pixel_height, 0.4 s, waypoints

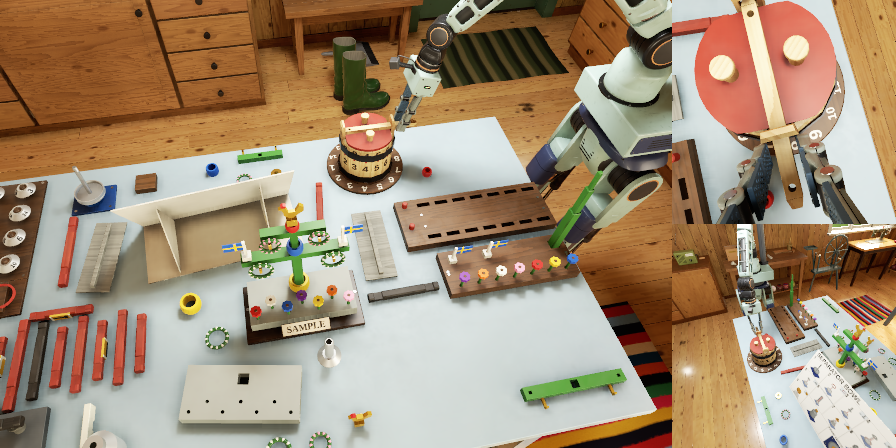R 186 961 1054, -26 96 -5, -19 0 98, 28. Base. Camera 1108, 0 81 58, 100 0 0

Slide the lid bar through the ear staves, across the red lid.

R412117149501501498499 B500500500
